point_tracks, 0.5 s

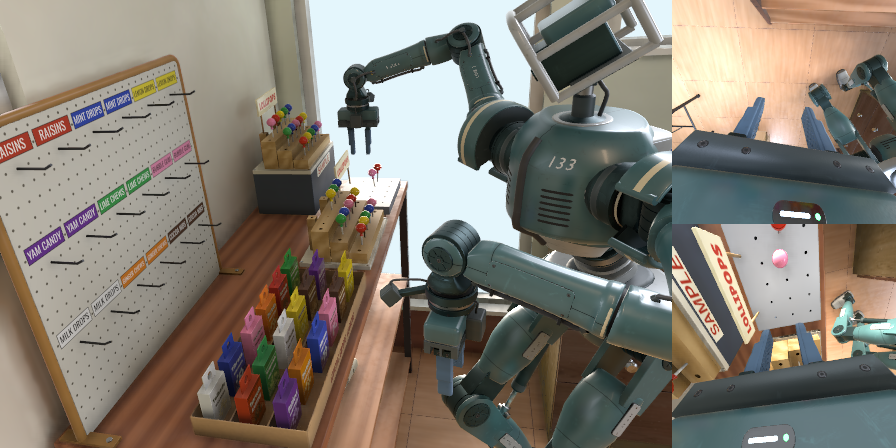R 71 -215 1581, 8 90 44, 97 2 -23, 33. L 169 218 803, 9 89 44, 42 -43 80, 53. Base. Camera 686, -9 -89 -44
0: (357.0, 107.8, 1.529)
1: (350.7, 148.8, 1.588)
2: (368.7, 148.6, 1.575)
10: (450.3, 303.5, 0.750)
11: (456.1, 355.6, 0.832)
12: (443.5, 387.8, 0.774)
base: (0.000, 0.000, 0.000)

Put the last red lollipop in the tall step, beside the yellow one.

0: (370.6, 109.5, 1.641)
1: (364.7, 147.6, 1.700)
2: (381.6, 147.4, 1.687)
10: (450.2, 303.4, 0.751)
11: (456.0, 355.6, 0.832)
12: (443.4, 387.7, 0.774)
